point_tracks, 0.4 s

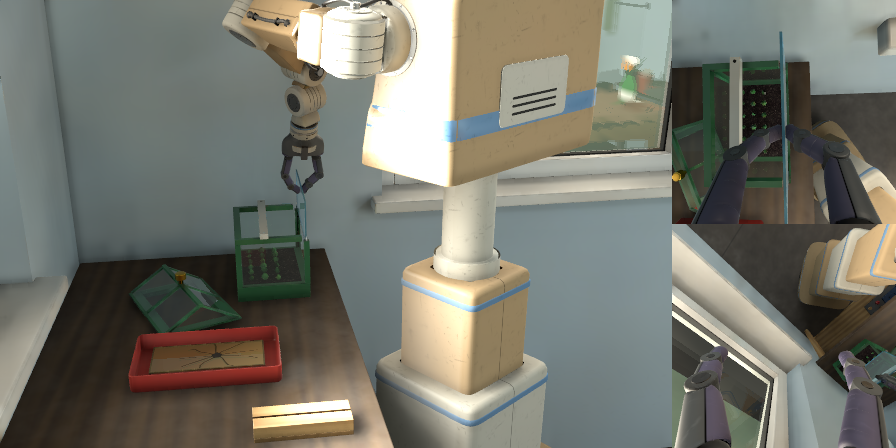R 339 -368 1808, 1 94 34, -66 26 -71, 126, tips 0 -74 146, 0 74 147. L -80 -83 1757, -7 77 64, 99 -3 15, 0, tips 0 7 145, 0 -6 146. Base. Camera 1490, -1 -94 -34
0: (482.3, 13.0, 1.767)
1: (495.5, 62.2, 1.860)
2: (462.7, 69.7, 1.757)
3: (0.000, -0.074, 0.146)
4: (0.000, 0.074, 0.147)
10: (302.0, 142.8, 1.680)
11: (304.0, 186.5, 1.759)
12: (295.3, 186.8, 1.756)
13: (0.000, 0.007, 0.145)
14: (0.000, -0.006, 0.146)
base: (0.000, 0.000, 0.000)

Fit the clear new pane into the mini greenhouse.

0: (482.2, 13.0, 1.767)
1: (495.4, 62.2, 1.860)
2: (462.6, 69.7, 1.757)
10: (301.8, 145.4, 1.692)
11: (303.9, 190.2, 1.766)
12: (295.2, 190.4, 1.763)
13: (0.000, -0.012, 0.134)
14: (0.000, 0.023, 0.128)
